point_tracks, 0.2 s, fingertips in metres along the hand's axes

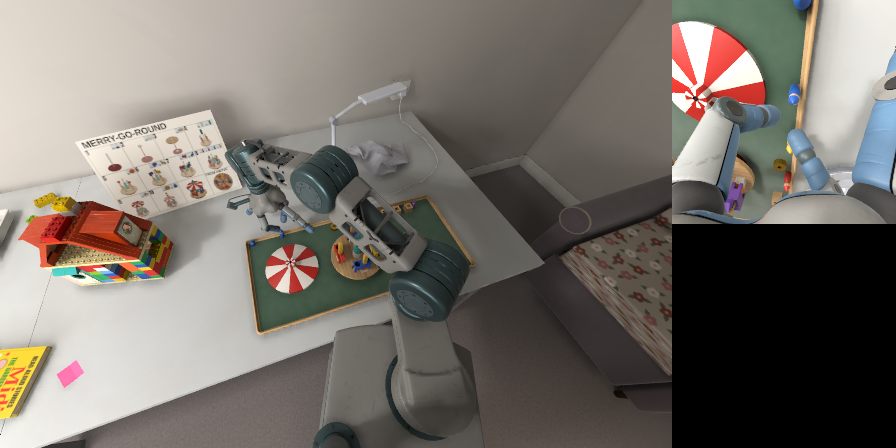R -184 -3 846, 17 62 76, 42 -75 51, 18, tips 0 -18 157, 124 0 138, 0 19 157, -124 0 138. Base. Head 8 55. Camera 1526, 0 -57 -82
0: (264.9, 196.5, 0.754)
1: (275.7, 226.5, 0.836)
2: (281.9, 217.9, 0.856)
3 thumb: (0.000, -0.018, 0.157)
4 index: (0.124, 0.000, 0.138)
5 middle: (0.000, 0.019, 0.157)
6 ring: (-0.124, 0.000, 0.138)
base: (0.000, 0.000, 0.000)
head: (0.140, 0.960)

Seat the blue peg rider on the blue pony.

0: (263.9, 199.4, 0.772)
1: (274.9, 228.6, 0.854)
2: (280.8, 220.0, 0.873)
5 middle: (0.000, 0.018, 0.157)
